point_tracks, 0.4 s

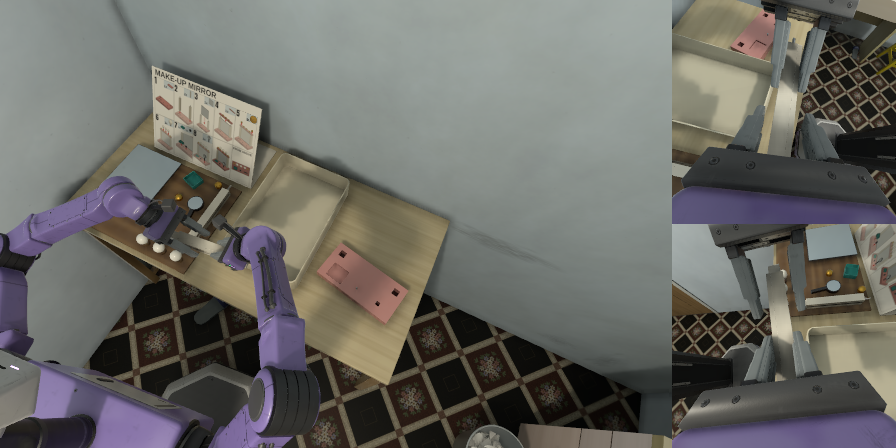R -298 68 947, -69 10 72, 33 -84 43, 27. L -359 49 955, 63 54 56, -33 84 -43, 52. Base. Camera 1935, 4 -44 -89
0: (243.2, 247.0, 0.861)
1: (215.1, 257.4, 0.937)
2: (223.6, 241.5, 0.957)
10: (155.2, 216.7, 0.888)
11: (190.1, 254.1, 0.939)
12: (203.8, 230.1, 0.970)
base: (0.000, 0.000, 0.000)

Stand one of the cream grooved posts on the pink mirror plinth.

0: (245.3, 246.7, 0.859)
1: (219.8, 255.2, 0.941)
2: (225.9, 242.3, 0.955)
10: (137.7, 207.8, 0.862)
11: (175.5, 245.9, 0.914)
12: (189.1, 221.3, 0.946)
